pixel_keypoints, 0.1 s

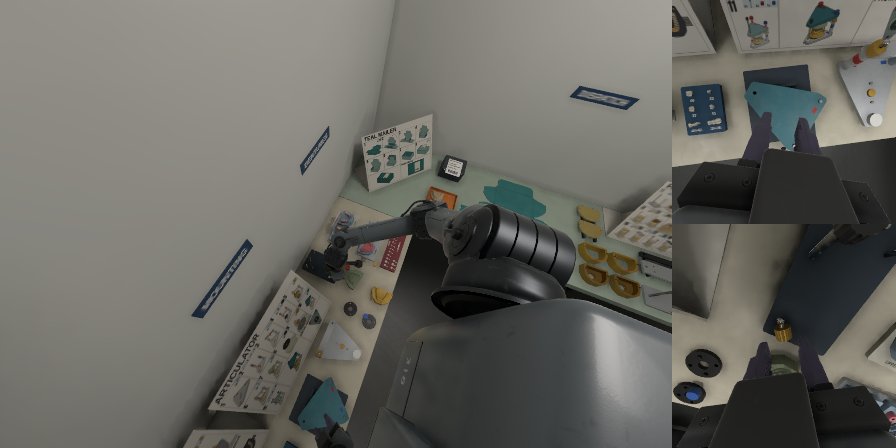R 2 218 979, 1 48 88, -20 -86 47, 36. L -37 603 667, -32 19 93, 66 -66 36, 32. Base. Camera 1019, 0 -48 -88

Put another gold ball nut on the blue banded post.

R499561515501583514498565514 L500846500 B500500500
